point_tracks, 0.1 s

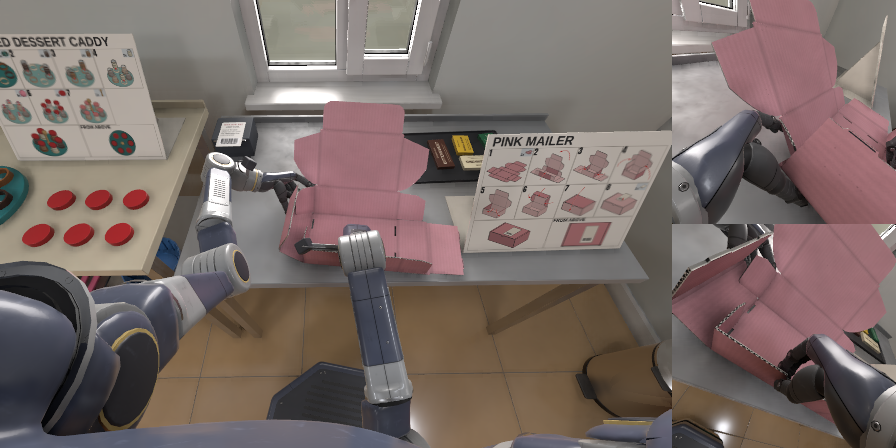R 34 80 687, -1 60 80, 10 -79 60, 0, tips 14 38 125, 22 49 123, 6 49 123, -10 43 56, -22 42 51. L -86 -56 789, 62 73 27, -57 66 -48, 96, tips 15 12 123, 23 -97 126, 6 -106 126, -10 -41 66, -21 -39 59. Base. Head 10 57. Camera 1429, 0 -55 -83
0: (352.1, 226.7, 0.591)
1: (348.8, 259.7, 0.681)
2: (349.4, 252.6, 0.693)
3: (0.014, 0.038, 0.125)
4: (0.022, 0.049, 0.123)
5: (0.006, 0.049, 0.123)
6: (-0.010, 0.043, 0.056)
7: (-0.022, 0.042, 0.051)
10: (274.6, 169.2, 0.756)
11: (290.5, 216.7, 0.761)
12: (316.5, 190.4, 0.817)
13: (0.015, 0.012, 0.123)
14: (0.023, -0.097, 0.126)
15: (0.006, -0.106, 0.126)
16: (-0.010, -0.041, 0.066)
17: (-0.021, -0.039, 0.059)
base: (0.000, 0.000, 0.000)
head: (0.182, 0.986)

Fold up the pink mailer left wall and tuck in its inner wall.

0: (351.9, 228.2, 0.605)
1: (349.1, 261.3, 0.693)
2: (349.6, 254.4, 0.705)
3: (0.020, 0.077, 0.104)
4: (0.020, 0.036, 0.117)
5: (0.004, 0.034, 0.115)
7: (-0.021, 0.041, 0.052)
10: (275.2, 168.3, 0.757)
11: (291.0, 215.7, 0.762)
12: (316.9, 189.7, 0.818)
14: (0.024, -0.097, 0.126)
16: (-0.010, -0.041, 0.065)
